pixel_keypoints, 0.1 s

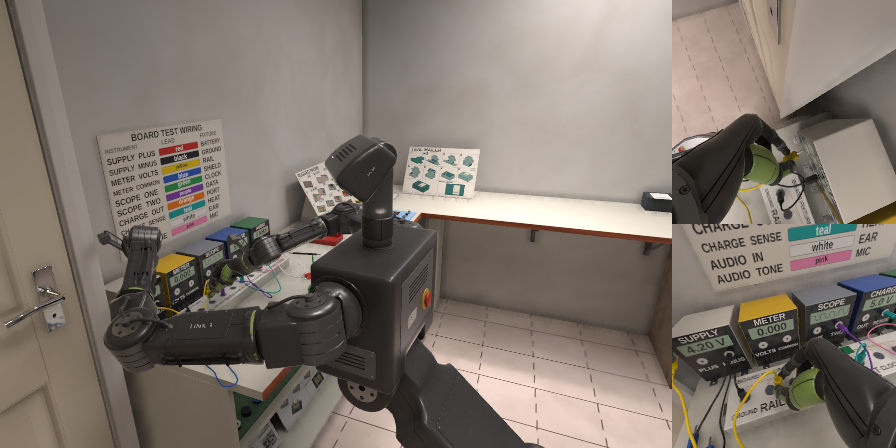R -369 197 1248, -57 82 -12, -55 -27 79, 1, tips 13 34 124, 16 57 126, 6 45 64, -10 43 57, -21 41 52. L -505 205 1104, -10 43 90, 29 -85 44, 1, tips 16 -35 124, 16 -58 125, 7 -45 64, -10 -43 56, -22 -42 51. Base. Camera 665, -2 -95 -32

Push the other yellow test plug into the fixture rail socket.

R398549501374600502373598497t501511497i502491497m500500500r500500500l500500500 L291595500308612498306619501t501493498i501507498m500500499r500500500l500500500 B500500500
